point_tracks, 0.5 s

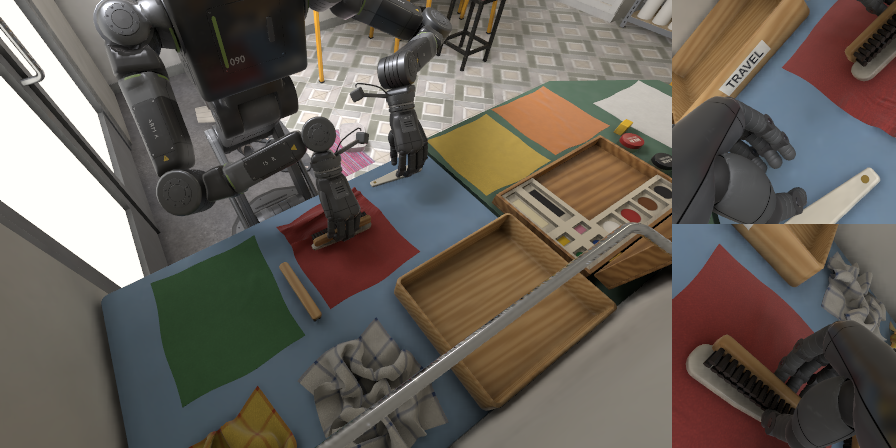R 13 7 756, -10 63 77, 52 69 -50, 22, tips 15 28 125, 21 65 125, 4 64 125, -12 63 121, -27 62 109. L 157 -146 819, 2 57 82, -29 -78 55, 26, tips 15 -26 124, 21 -67 125, 4 -68 125, -13 -68 121, -27 -70 110. Base. Camera 663, -2 -57 -82
0: (347.2, 189.9, 0.664)
1: (336.0, 219.9, 0.767)
2: (345.4, 232.4, 0.746)
3: (0.015, 0.028, 0.125)
4: (0.021, 0.065, 0.125)
5: (0.004, 0.064, 0.125)
6: (-0.012, 0.063, 0.121)
7: (-0.027, 0.062, 0.109)
10: (403.9, 127.3, 0.721)
11: (393.1, 159.6, 0.832)
12: (400.3, 172.0, 0.807)
13: (0.015, -0.026, 0.124)
14: (0.021, -0.067, 0.125)
15: (0.004, -0.068, 0.125)
16: (-0.013, -0.068, 0.121)
17: (-0.027, -0.070, 0.110)
base: (0.000, 0.000, 0.000)

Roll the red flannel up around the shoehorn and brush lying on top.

0: (347.2, 192.3, 0.672)
1: (337.7, 223.9, 0.771)
2: (343.8, 231.7, 0.758)
3: (0.016, 0.040, 0.122)
4: (0.021, 0.060, 0.123)
5: (0.005, 0.060, 0.123)
6: (-0.013, 0.062, 0.121)
10: (403.8, 127.2, 0.721)
11: (393.2, 159.6, 0.832)
12: (400.3, 172.0, 0.807)
14: (0.021, -0.067, 0.126)
15: (0.004, -0.067, 0.125)
17: (-0.027, -0.069, 0.110)
